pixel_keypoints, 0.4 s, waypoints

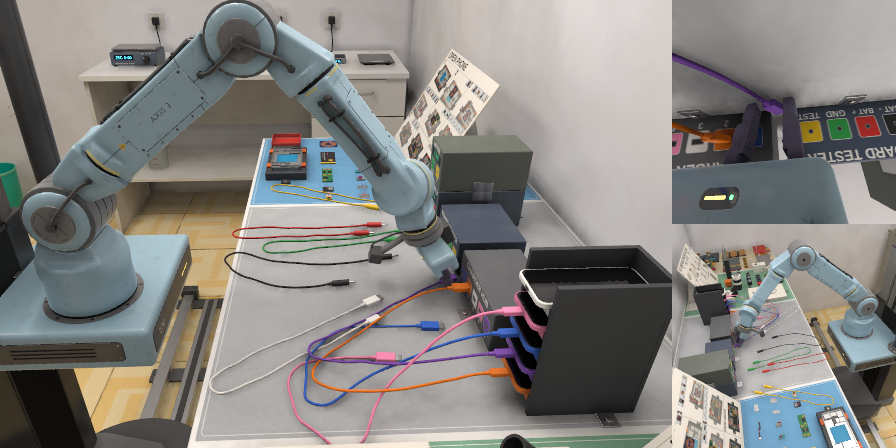R 187 85 913, 41 75 52, -22 -47 86, 28. Base. Camera 532, 0 -87 -48

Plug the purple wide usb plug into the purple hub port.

R581496501605575514601567488 B500500500
